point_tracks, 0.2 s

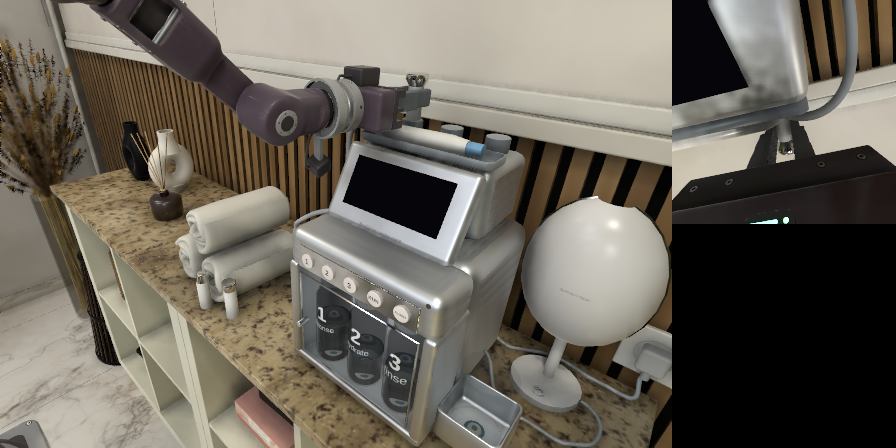R 116 -190 579, 72 -29 63, -69 -35 63, 22. Camera 504, 2 -88 -47
0: (357.7, 103.0, 0.503)
1: (424.4, 97.6, 0.566)
2: (401.5, 93.4, 0.592)

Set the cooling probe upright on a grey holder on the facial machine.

0: (357.2, 105.7, 0.505)
1: (417.9, 98.8, 0.574)
2: (406.3, 96.7, 0.587)
